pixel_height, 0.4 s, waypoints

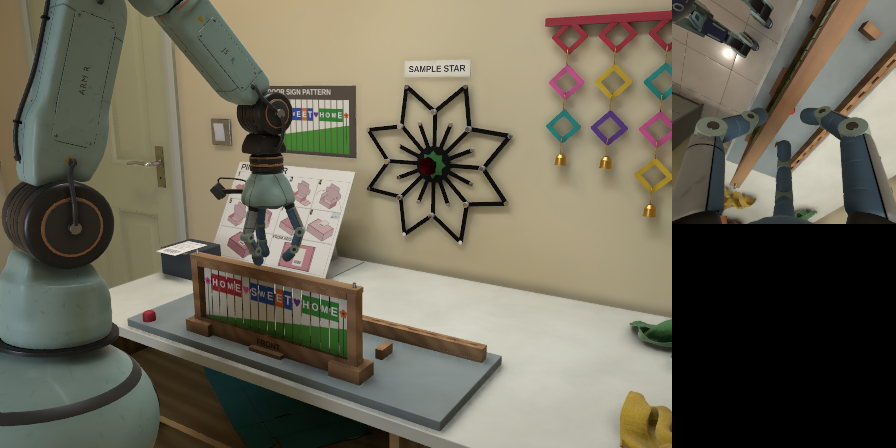R -124 315 1064, 0 100 -2, 57 1 82, 44, tips 0 -30 147, 26 15 146, -26 15 146. Base. Camera 522, 0 24 97, 100 2 0

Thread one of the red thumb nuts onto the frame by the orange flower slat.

R269249213500500500501t500500500i500501500m500501500 B500500500
